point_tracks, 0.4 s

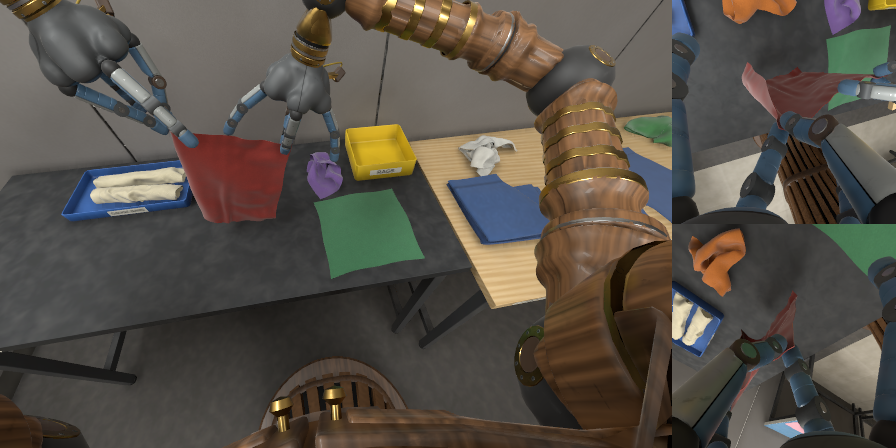R -112 -178 574, -35 57 74, 6 80 -59, 0, tips 0 -9 181, 115 0 177, 2 8 183, -116 0 177. L -326 -192 485, 28 47 84, 62 -75 22, 0, tips 0 8 180, 115 0 177, -2 -7 183, -116 0 177. Base. Head -10 54. Camera 649, 0 -58 -81
0: (297.5, 90.7, 0.485)
1: (284.5, 139.5, 0.580)
2: (284.0, 145.1, 0.568)
3: (0.000, -0.009, 0.181)
4: (0.115, 0.000, 0.177)
5: (0.002, 0.008, 0.183)
6: (-0.116, 0.000, 0.177)
10: (92.0, 55.2, 0.385)
11: (164.4, 116.7, 0.487)
12: (156.2, 123.8, 0.483)
13: (0.000, 0.008, 0.180)
14: (0.115, 0.000, 0.177)
15: (-0.002, -0.007, 0.183)
16: (-0.116, 0.000, 0.177)
base: (0.000, 0.000, 0.000)
head: (-0.172, 0.942)

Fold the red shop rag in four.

0: (287.0, 82.0, 0.480)
1: (283.0, 134.0, 0.580)
2: (282.4, 139.5, 0.568)
3: (0.000, 0.009, 0.170)
5: (0.000, -0.019, 0.167)
10: (105.7, 64.5, 0.406)
11: (165.8, 123.6, 0.512)
12: (158.8, 130.4, 0.504)
13: (0.000, -0.009, 0.171)
14: (0.116, 0.000, 0.177)
15: (0.000, 0.019, 0.168)
